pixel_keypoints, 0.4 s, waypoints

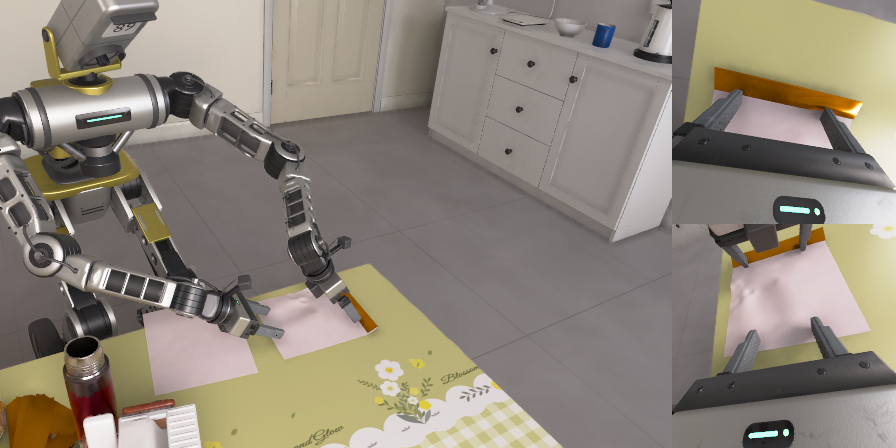R -145 216 1237, 70 32 64, 46 49 -74, 72. L 16 183 1316, 39 63 67, 47 48 -74, 110. Camera 846, 8 -86 -51

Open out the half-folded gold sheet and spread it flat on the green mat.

R390630503426629503441668504 L488569498518639501494594495
